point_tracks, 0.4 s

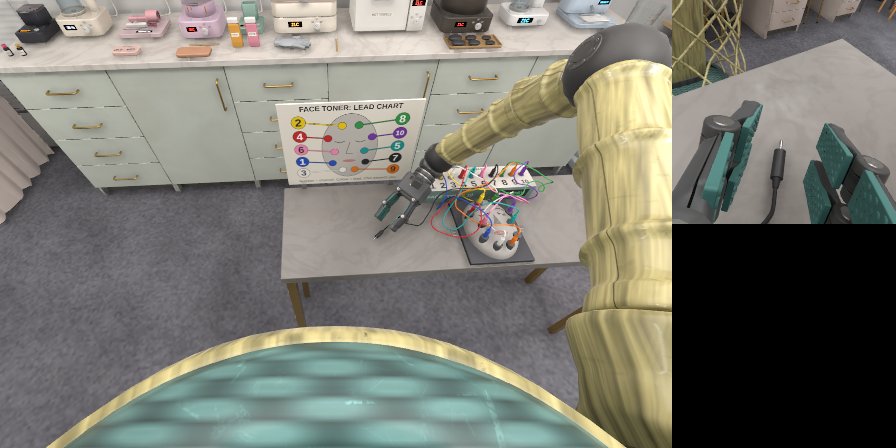R 154 -13 938, -63 77 9, -67 -60 45, 44. Base. Camera 809, 0 -60 -80
0: (413.8, 186.9, 0.927)
1: (395.4, 225.2, 0.924)
2: (379.4, 212.4, 0.952)
base: (0.000, 0.000, 0.000)

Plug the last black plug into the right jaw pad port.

0: (412.6, 189.4, 0.931)
1: (394.3, 227.5, 0.928)
2: (378.3, 214.6, 0.957)
base: (0.000, 0.000, 0.001)
